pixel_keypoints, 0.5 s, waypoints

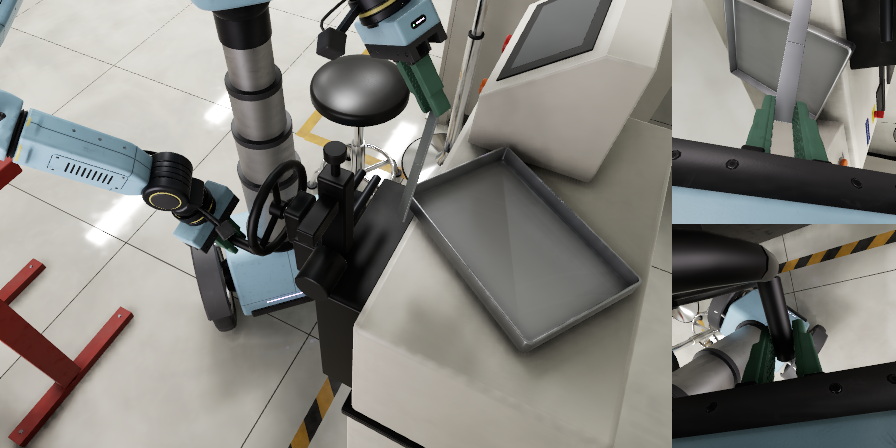R -188 32 948, 32 46 83, -45 84 -29, 18. L 118 -148 622, 50 72 47, -35 -33 88, 19. Camera 964, -2 -59 -81

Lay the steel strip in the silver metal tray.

R364478498403513497394535499 L593227543613366517629362554
